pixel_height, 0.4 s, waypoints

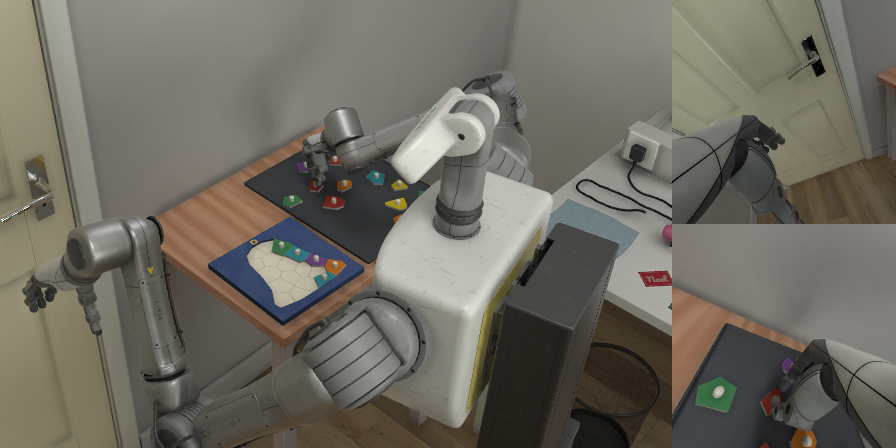R -9 1307 1783, 0 100 0, -41 0 91, 8, tips 16 33 134, 17 68 135, 7 47 80, -11 44 71. L -416 1117 1118, 0 100 0, 86 0 -51, 104, tips 9 10 133, 25 -112 135, 6 -113 135, -11 -113 131. Base. Camera 1341, 2 63 78, 100 -3 0

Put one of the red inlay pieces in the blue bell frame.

R315179025500500500499t500501500i499500500m500500499r500500500 L071310224500500500500 B500500500
